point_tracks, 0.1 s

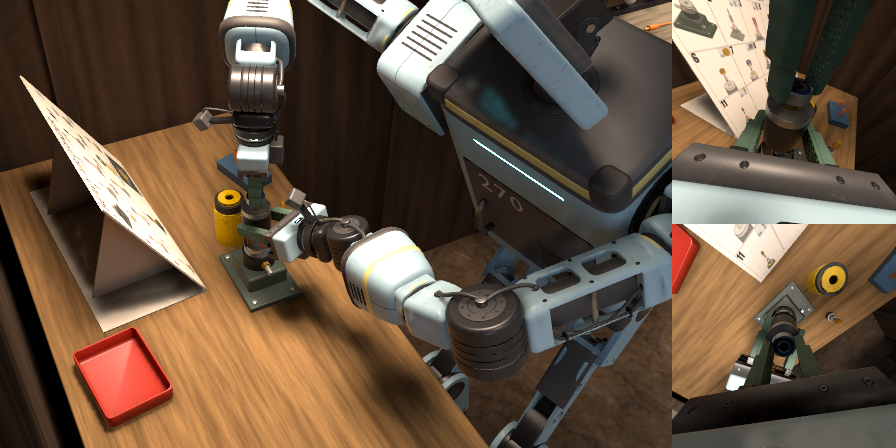R -133 -50 1333, -5 73 68, 0 -68 73, 31. L -139 -5 1377, -78 -18 60, 59 -52 62, 49. Base. Camera 1078, 4 -73 -68
0: (253.6, 135.1, 1.251)
1: (254.1, 203.0, 1.315)
2: (256.3, 183.1, 1.352)
10: (307.5, 233.1, 1.304)
11: (267.6, 210.1, 1.398)
12: (241.4, 230.9, 1.355)
base: (0.000, 0.000, 0.000)

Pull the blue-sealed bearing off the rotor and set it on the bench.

0: (253.7, 131.6, 1.246)
1: (254.7, 193.8, 1.321)
2: (255.6, 186.0, 1.335)
10: (307.8, 237.8, 1.312)
11: (266.3, 216.0, 1.402)
12: (243.9, 233.9, 1.366)
